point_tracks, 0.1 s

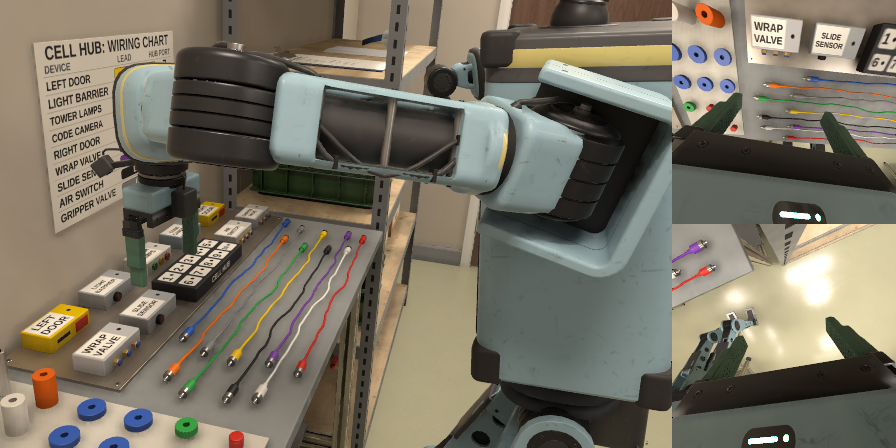R 227 -136 1442, -6 93 36, 36 -32 88, 110. L -244 53 852, -6 93 36, 36 -32 88, 110. Base. Camera 546, 6 -93 -36
0: (434.5, 117.8, 1.398)
1: (422.3, 173.5, 1.385)
2: (434.0, 160.9, 1.499)
10: (161.5, 179.7, 0.809)
11: (190.8, 243.9, 0.910)
12: (135.6, 277.7, 0.795)
base: (0.000, 0.000, 0.000)

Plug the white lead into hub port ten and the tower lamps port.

0: (434.8, 117.9, 1.399)
1: (422.6, 173.6, 1.385)
2: (434.2, 161.0, 1.500)
10: (162.3, 179.3, 0.810)
11: (191.4, 243.5, 0.910)
12: (136.3, 277.2, 0.796)
base: (0.020, 0.021, -0.026)
